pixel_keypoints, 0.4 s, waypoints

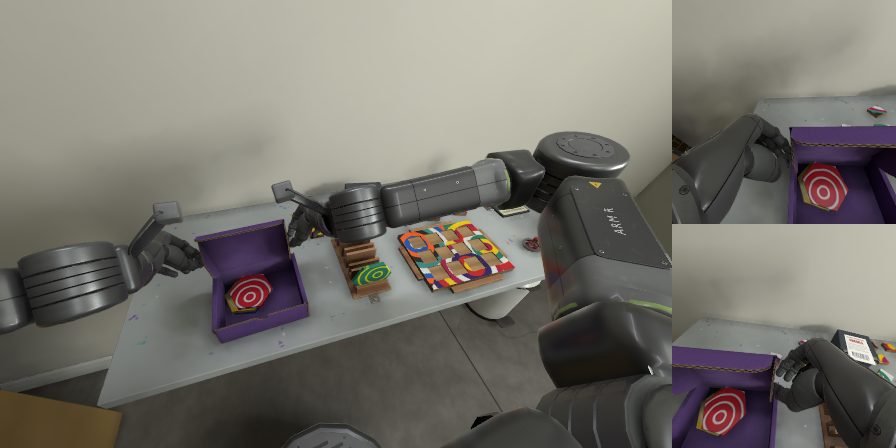R -89 28 528, -51 62 59, -6 -71 70, 11, tips 15 34 124, 22 60 125, 4 61 125, -12 61 122, -28 64 109. L -263 75 478, 31 43 85, 67 54 -52, 0, tips 16 -46 121, 21 -56 124, 4 -56 124, -12 -58 121, -28 -60 109. Base. Camera 542, 2 -73 -69

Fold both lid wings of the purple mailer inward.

R484461498456528497458506509t501493501i500504500m500504500r500503500l500503500 L299515508364563494357540520t499520504i500490501m500491502r500493500l500493500 B500500500
